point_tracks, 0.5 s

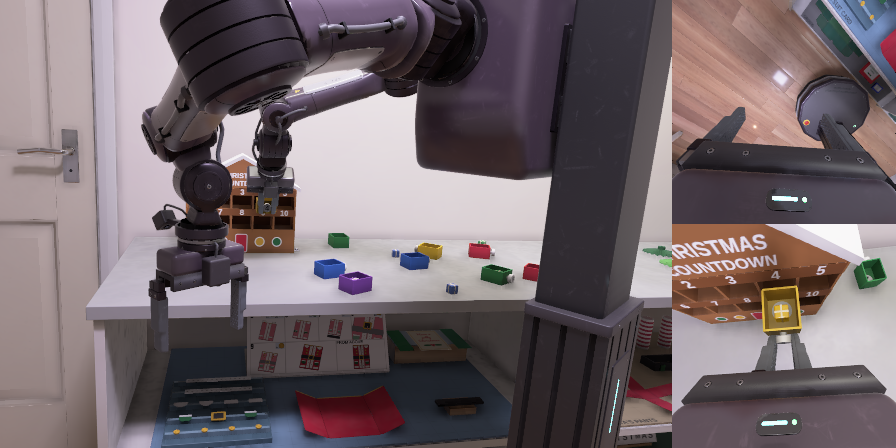R -174 -40 1317, -17 69 71, 98 2 21, 20. L -189 149 729, -6 98 20, 68 -11 72, 110. Base. Camera 372, 6 -98 -20
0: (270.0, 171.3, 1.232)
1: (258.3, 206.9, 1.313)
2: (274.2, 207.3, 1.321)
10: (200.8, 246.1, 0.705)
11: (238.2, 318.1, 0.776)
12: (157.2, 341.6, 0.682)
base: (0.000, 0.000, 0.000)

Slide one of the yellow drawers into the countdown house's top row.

0: (268.8, 170.8, 1.245)
1: (258.9, 205.8, 1.327)
2: (271.5, 206.2, 1.334)
10: (200.9, 246.1, 0.706)
11: (238.2, 318.1, 0.776)
12: (157.2, 341.5, 0.682)
